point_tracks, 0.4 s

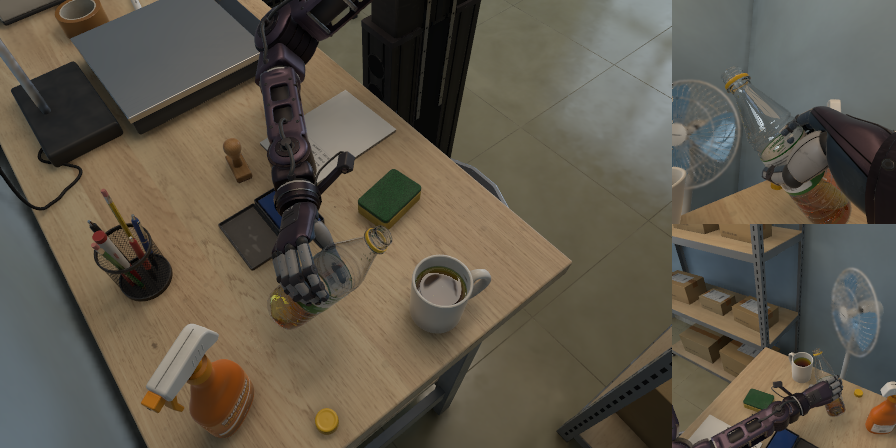R -5 76 644, 51 86 -2, -42 22 -88, 48, tips 16 12 104, 17 74 106, 3 71 105, -10 70 102, -23 69 91. Camera 1601, -6 -55 -83
0: (283.0, 201.9, 0.647)
1: (341.6, 274.6, 0.674)
2: (318.8, 292.1, 0.614)
3: (0.016, 0.012, 0.104)
4: (0.017, 0.074, 0.106)
5: (0.003, 0.071, 0.105)
6: (-0.010, 0.070, 0.102)
7: (-0.023, 0.069, 0.091)

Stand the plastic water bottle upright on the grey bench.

0: (272.9, 195.2, 0.673)
1: (335.0, 263.9, 0.669)
2: (306.7, 278.0, 0.632)
3: (0.017, 0.057, 0.085)
4: (0.017, 0.055, 0.105)
5: (0.004, 0.053, 0.101)
6: (-0.010, 0.065, 0.101)
7: (-0.023, 0.067, 0.092)
